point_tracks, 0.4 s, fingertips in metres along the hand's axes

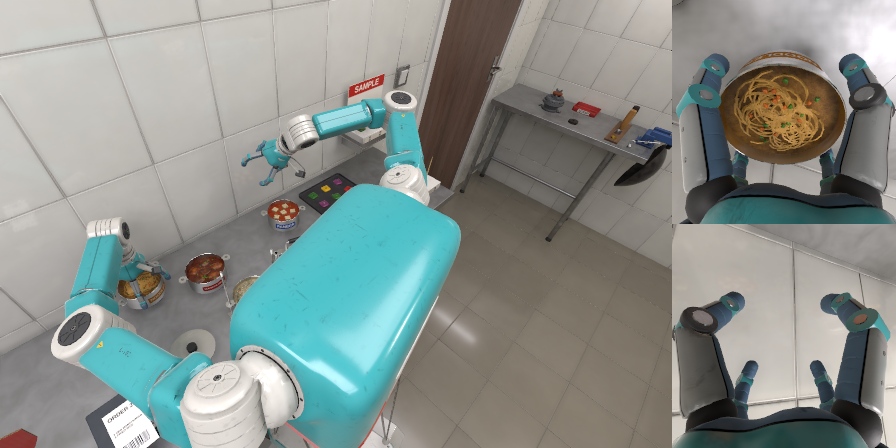R -227 -173 1043, -66 31 68, -73 -7 -68, 94, tips 0 -55 124, 52 0 124, 0 52 124, -52 0 123. L -539 170 950, -7 69 72, 48 65 -59, 125, tips 0 69 123, 69 0 124, 0 -69 124, -69 0 124. Base. Camera 863, 6 -71 -70
0: (282.0, 147.5, 0.961)
1: (275.8, 168.9, 1.082)
2: (242.7, 162.2, 1.004)
3 thumb: (0.000, -0.055, 0.124)
4 index: (0.052, 0.000, 0.124)
5 middle: (0.000, 0.052, 0.124)
6 ring: (-0.052, 0.000, 0.123)
10: (123.2, 257.5, 0.864)
11: (143.5, 305.4, 0.908)
12: (135.8, 265.4, 0.993)
13 thumb: (0.000, 0.069, 0.123)
14 index: (0.069, 0.000, 0.124)
15 middle: (0.000, -0.069, 0.124)
16 ring: (-0.069, 0.000, 0.124)
base: (0.000, 0.000, 0.000)

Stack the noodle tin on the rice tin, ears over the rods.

0: (282.0, 147.5, 0.961)
1: (275.5, 168.8, 1.081)
2: (243.1, 162.3, 1.005)
3 thumb: (0.000, -0.049, 0.123)
4 index: (0.051, 0.000, 0.123)
5 middle: (0.000, 0.051, 0.124)
6 ring: (-0.048, 0.000, 0.124)
10: (123.2, 257.3, 0.864)
11: (143.2, 303.8, 0.911)
12: (136.0, 266.4, 0.990)
13 thumb: (0.000, 0.060, 0.123)
14 index: (0.062, 0.000, 0.124)
15 middle: (0.000, -0.062, 0.124)
16 ring: (-0.062, 0.000, 0.124)
